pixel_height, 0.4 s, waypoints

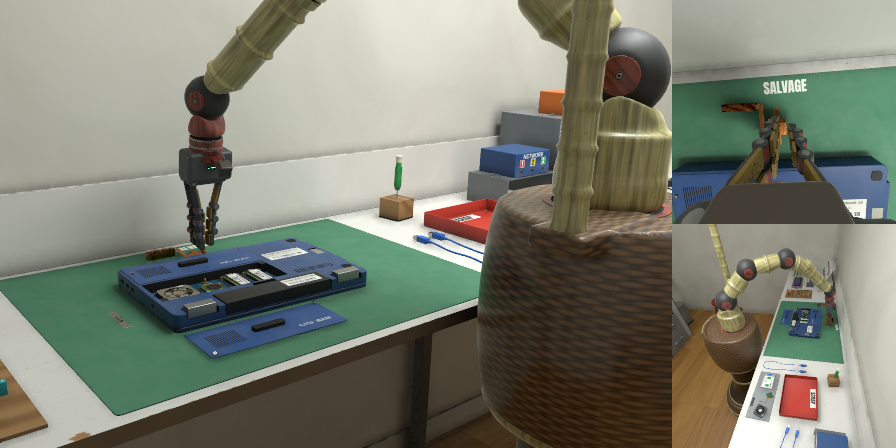R -254 405 1337, -7 99 9, 80 0 60, 13. Base. Camera 448, 1 27 96, 100 -2 0

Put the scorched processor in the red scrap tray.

R203217093500500499526 B501500500
